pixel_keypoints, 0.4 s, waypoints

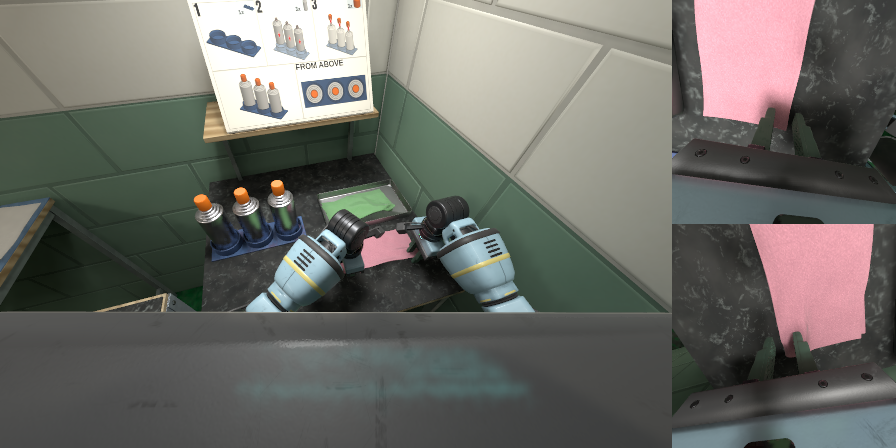R 239 94 713, -11 59 80, -23 -80 55, 26. L 44 128 684, 8 56 83, 23 80 -56, 25. Base. Camera 637, 0 -63 -78

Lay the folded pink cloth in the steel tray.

R591515516577556513572537513 L512537514516574511512555511 B500500500
